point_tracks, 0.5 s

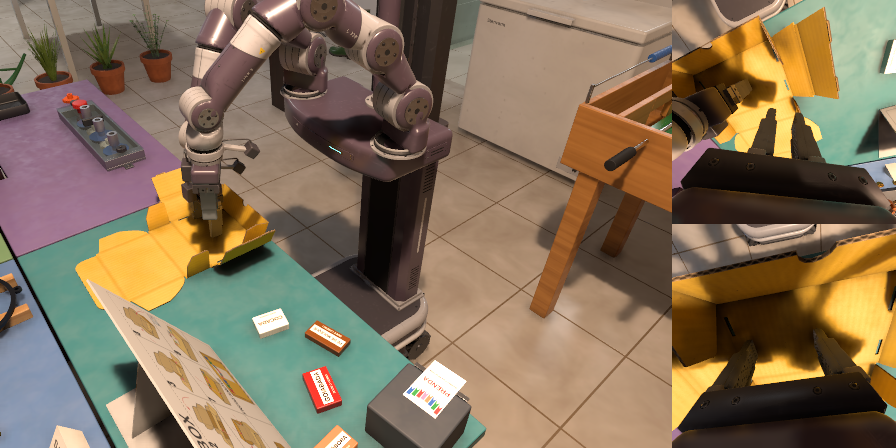R -310 -5 1223, -6 81 58, 64 48 -60, 80. L -257 -31 1045, -9 77 63, 13 64 -76, 24. Base. Camera 765, 2 -79 -61
0: (201.4, 177.6, 1.154)
1: (196.0, 211.1, 1.253)
2: (216.1, 231.0, 1.193)
10: (204.9, 158.1, 0.968)
11: (208.7, 214.6, 1.028)
12: (209.9, 201.3, 1.061)
base: (0.000, 0.000, 0.000)

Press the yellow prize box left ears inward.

0: (204.3, 181.1, 1.128)
1: (200.6, 212.4, 1.236)
2: (223.3, 235.3, 1.170)
10: (199.3, 168.9, 0.967)
11: (197.4, 225.3, 1.022)
12: (206.8, 213.1, 1.056)
